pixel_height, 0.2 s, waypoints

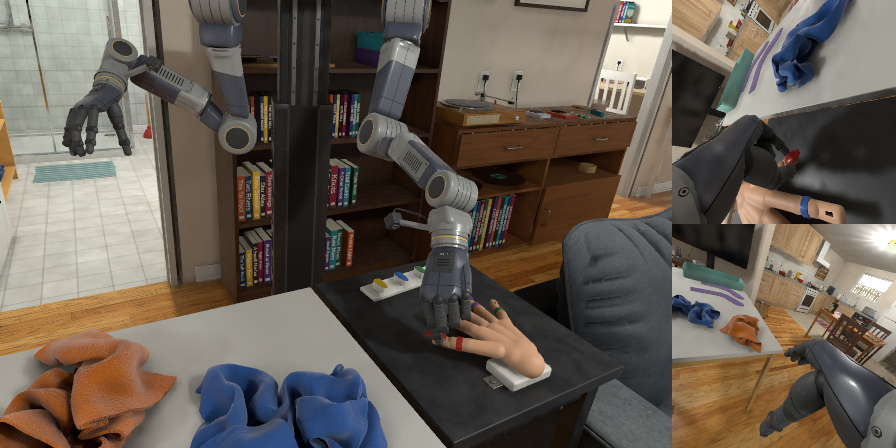R -443 278 923, 21 92 -32, -25 -27 -93, 96, tips 15 -12 123, 21 106 124, 4 106 125, -13 107 122, -28 104 102. L 200 469 630, 21 97 -14, 39 5 92, 5, tips 15 -32 124, 15 -60 126, 6 -43 73, -10 -40 65, -21 -39 58. Base. Camera 510, 2 41 91, 100 -6 0

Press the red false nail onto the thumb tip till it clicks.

R107148232 L440332041500500500495t501495499i500504499m500500496r500499497l501500498 B500500500
